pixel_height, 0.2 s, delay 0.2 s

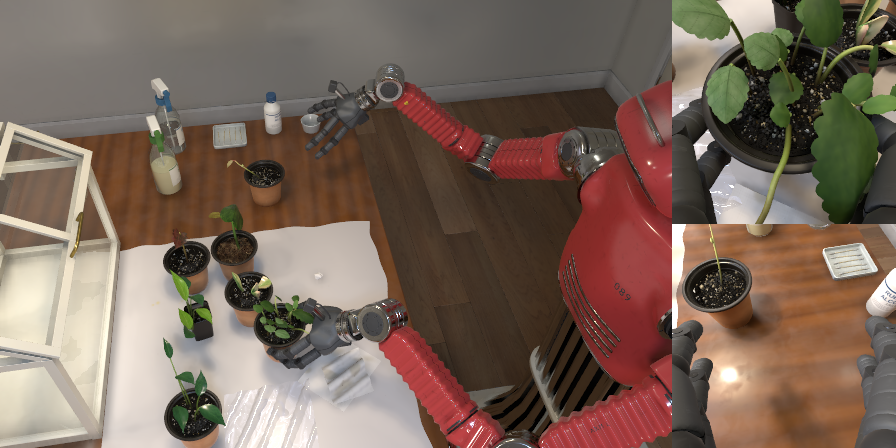R -48 1012 1267, -77 64 1, 1 0 100, 126, tips 19 -74 147, 18 74 147, -18 74 147, -18 -74 147. L -98 1083 691, -79 57 21, 25 0 97, 76, tips 18 48 147, 18 -44 147, -18 -39 147, -18 41 147. Camera 1158, 0 73 68, 100 0 0

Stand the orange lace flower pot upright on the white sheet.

R315131146t500501501i500500500m500500500r500500500 L313297088500522499485t500493500i500515499m500510499r500487499
